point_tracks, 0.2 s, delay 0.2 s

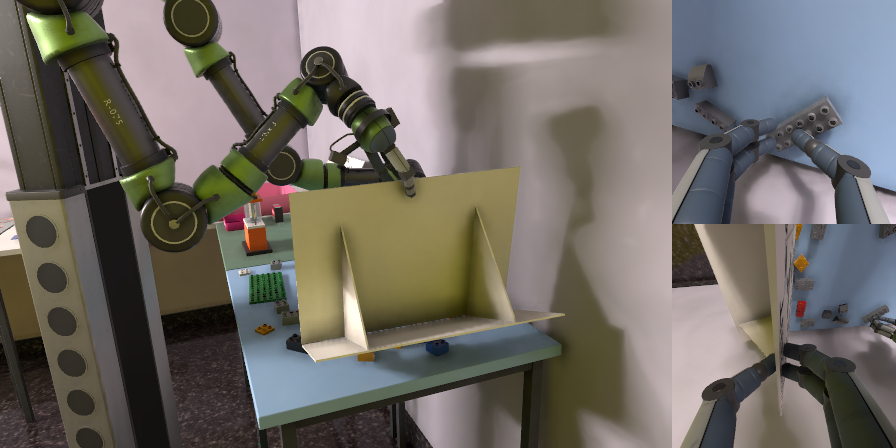R 121 -62 804, 52 77 37, -31 -23 92, 0, tips 0 -11 144, 12 6 146, -12 2 144. L 235 96 1303, 24 97 1, -25 5 97, 15, tips 0 17 146, 12 -16 146, -12 -15 146. Base. Camera 492, -6 -96 -26
0: (370.7, 128.5, 0.761)
1: (407.5, 188.1, 0.795)
2: (402.3, 186.2, 0.814)
3: (0.000, -0.011, 0.144)
4: (0.012, 0.006, 0.146)
5: (-0.012, 0.002, 0.144)
10: (408.5, 215.6, 1.301)
11: (416.1, 257.0, 1.320)
12: (421.5, 257.3, 1.286)
13: (0.000, 0.017, 0.146)
14: (0.012, -0.016, 0.146)
15: (-0.012, -0.015, 0.146)
base: (0.000, 0.000, 0.000)

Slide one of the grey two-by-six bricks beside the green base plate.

0: (370.5, 128.2, 0.760)
1: (407.4, 187.7, 0.795)
2: (402.2, 185.9, 0.813)
3: (0.000, 0.000, 0.140)
4: (0.012, -0.002, 0.142)
5: (-0.012, -0.007, 0.139)
10: (405.3, 218.6, 1.301)
11: (413.0, 260.0, 1.320)
12: (418.3, 260.3, 1.285)
14: (0.012, -0.016, 0.147)
15: (-0.012, -0.016, 0.146)
